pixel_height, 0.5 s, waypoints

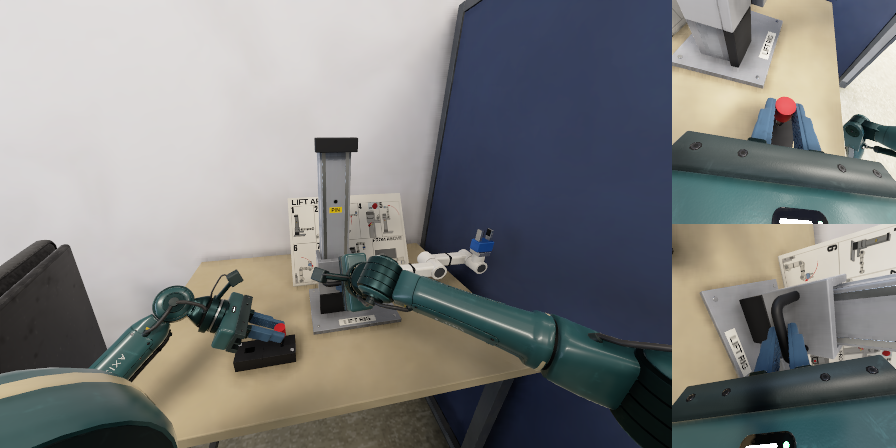R 11 345 456, -29 60 75, -11 -80 60, 12. L -128 407 368, 84 51 17, 21 -1 -98, 22. Base. Head 28 22. Camera 481, 0 38 92, 100 0 0

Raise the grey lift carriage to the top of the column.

R340240253501500501488 L281303144529496502478 B500500500 E499500
